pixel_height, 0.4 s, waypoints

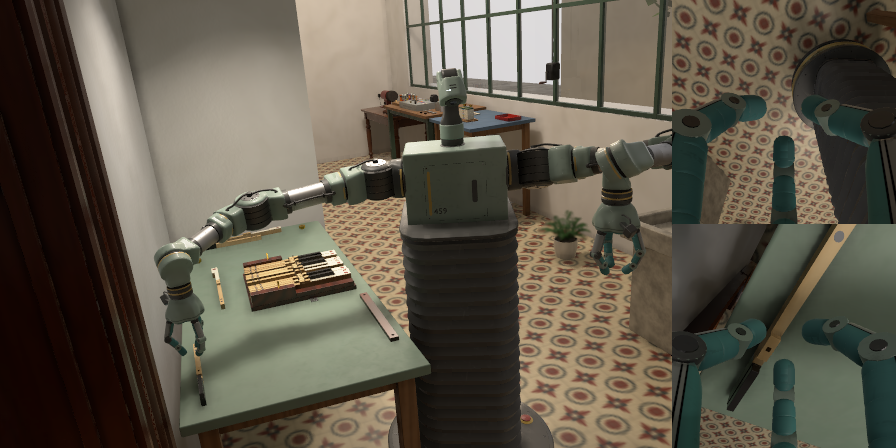R -450 700 1248, 0 100 0, 96 0 29, 32, tips 0 -24 147, 21 12 146, -20 12 147. L 557 551 1148, 0 100 0, -93 0 -37, 31, tips 0 24 147, 20 -12 147, -21 -12 147. Base. Camera 771, -4 31 95, 99 12 0

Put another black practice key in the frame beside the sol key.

R200365017500499500501t500500500i500500500m500500500 L613265221500500500499t500500500i500500500m500500500 B500500500
